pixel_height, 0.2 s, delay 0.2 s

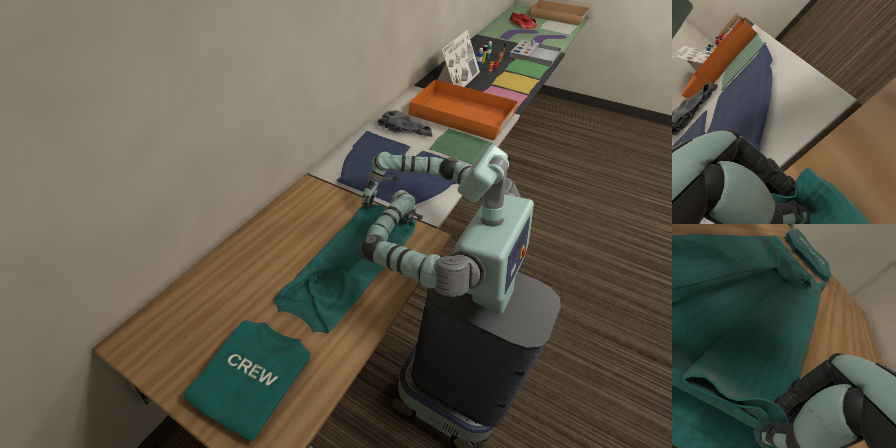R 146 1255 1476, 0 100 0, -67 0 -75, 0, tips 13 32 105, 18 44 105, 5 45 105. L 313 1255 1370, 0 100 0, -44 0 -90, 0, tips 12 -29 104, 18 -41 105, 3 -41 107. Base. Camera 1302, 0 68 73, 100 0 0

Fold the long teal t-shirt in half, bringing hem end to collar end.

R366199087500500500499t504530484i498482490m500490495 L408215087500500500500t505471485i498519490m502513492 B500500500
